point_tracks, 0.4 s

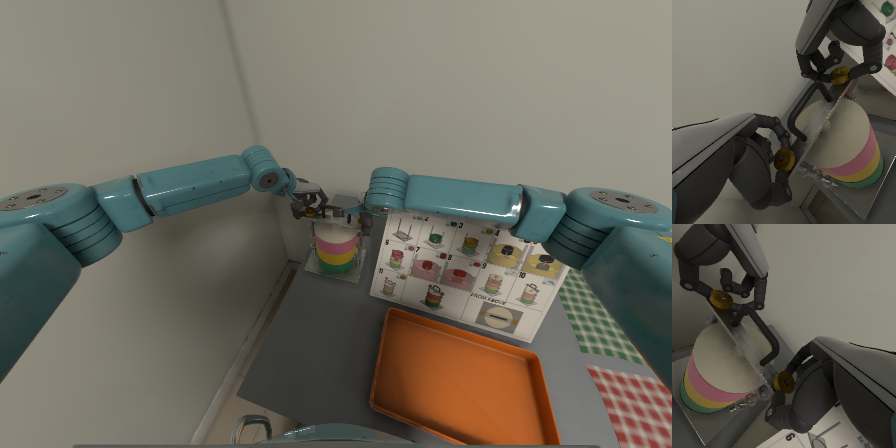R 76 3 602, 0 69 72, 2 -72 69, 14, tips 17 26 106, 18 65 107, 6 45 64. L -73 -27 632, 0 70 72, -56 59 -58, 8, tips 6 -30 107, 28 -62 108, 6 -45 72. Base. Head 0 46. Camera 629, 0 -69 -72
0: (367.9, 188.3, 0.516)
1: (363.6, 228.9, 0.590)
2: (362.8, 219.8, 0.614)
3: (0.017, 0.026, 0.106)
4: (0.018, 0.065, 0.107)
5: (0.006, 0.045, 0.064)
10: (304.9, 177.4, 0.546)
11: (305.8, 216.1, 0.624)
12: (312.1, 210.5, 0.640)
13: (0.006, -0.030, 0.107)
14: (0.028, -0.062, 0.108)
15: (0.006, -0.045, 0.072)
base: (0.000, 0.000, 0.000)
head: (0.001, 0.803)

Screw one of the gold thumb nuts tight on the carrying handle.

0: (367.9, 188.4, 0.516)
1: (363.5, 228.4, 0.592)
2: (362.8, 220.3, 0.613)
3: (0.017, 0.028, 0.106)
4: (0.018, 0.061, 0.106)
5: (0.007, 0.045, 0.064)
10: (304.7, 177.5, 0.546)
11: (305.0, 216.7, 0.623)
12: (312.5, 210.0, 0.642)
13: (0.007, -0.026, 0.106)
14: (0.027, -0.067, 0.107)
15: (0.006, -0.045, 0.071)
head: (0.003, 0.803)
